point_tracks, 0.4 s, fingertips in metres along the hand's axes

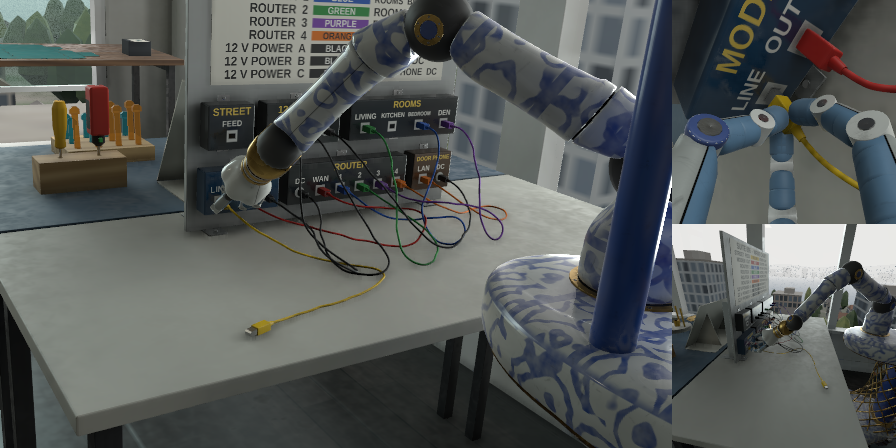R -204 -43 1432, -46 33 83, 29 93 -21, 5, tips 0 -5 144, 12 6 145, -13 5 145. Base. Camera 1315, 7 -95 -32
0: (249.2, 175.6, 1.333)
1: (224.1, 193.6, 1.435)
2: (227.6, 206.1, 1.430)
3 thumb: (0.000, -0.005, 0.144)
4 index: (0.012, 0.006, 0.145)
5 middle: (-0.013, 0.005, 0.145)
base: (0.000, 0.000, 0.000)

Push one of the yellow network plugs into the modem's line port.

0: (247.3, 174.5, 1.342)
1: (221.8, 190.1, 1.445)
2: (226.5, 206.9, 1.438)
3 thumb: (0.000, 0.000, 0.141)
4 index: (-0.021, -0.005, 0.120)
5 middle: (0.022, -0.004, 0.119)
